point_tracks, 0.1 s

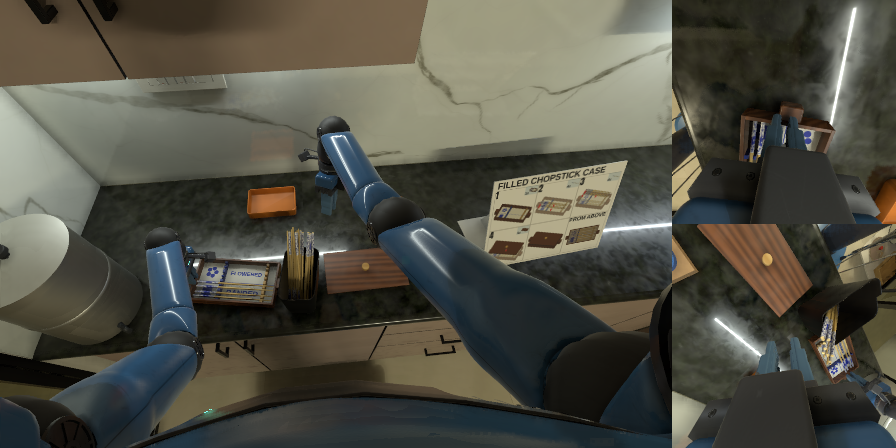R -20 -47 881, -6 76 64, -38 58 -72, 20. L -439 164 942, -8 53 84, 7 -84 54, 10. Base. Head -6 57. Camera 1745, 0 -54 -84
0: (330.1, 169.4, 0.804)
1: (330.6, 202.6, 0.896)
2: (325.0, 210.2, 0.866)
10: (176.7, 259.9, 0.842)
11: (192.0, 272.5, 0.951)
12: (188.8, 281.7, 0.934)
base: (0.000, 0.000, 0.000)
head: (-0.099, 1.002)

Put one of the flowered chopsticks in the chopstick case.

0: (330.1, 169.3, 0.804)
1: (330.6, 202.6, 0.896)
2: (325.0, 210.2, 0.867)
10: (176.5, 259.7, 0.841)
11: (192.4, 270.8, 0.953)
12: (188.2, 283.2, 0.931)
